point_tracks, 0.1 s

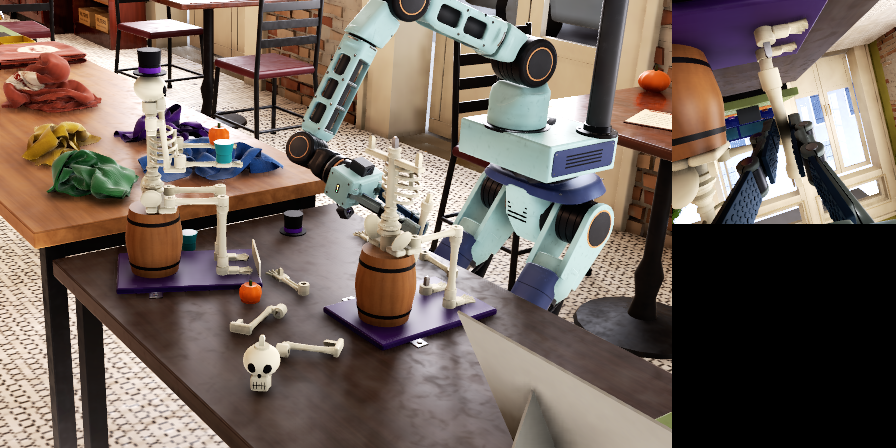R 141 2 1708, 70 52 -48, 66 -23 72, 14. Base. Camera 741, 4 -93 -36
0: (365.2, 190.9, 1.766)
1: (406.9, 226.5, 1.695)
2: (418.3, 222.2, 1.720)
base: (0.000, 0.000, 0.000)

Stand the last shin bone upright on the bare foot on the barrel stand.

0: (374.1, 200.4, 1.770)
1: (411.7, 229.6, 1.682)
2: (424.8, 225.9, 1.703)
